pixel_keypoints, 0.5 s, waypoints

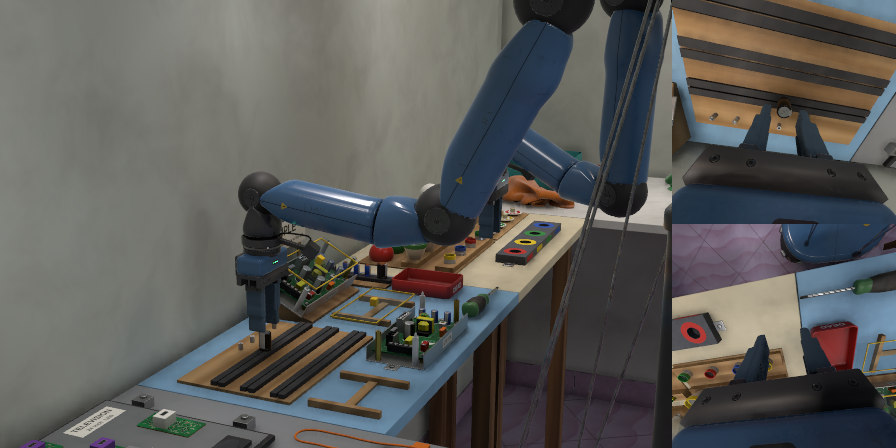R 326 11 2128, 1 97 24, -42 22 -88, 45. L -124 166 1734, 1 97 24, -43 22 -87, 36. Base. Camera 650, -1 -97 -24

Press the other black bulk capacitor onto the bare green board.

R654424500 L427560503 B500500500
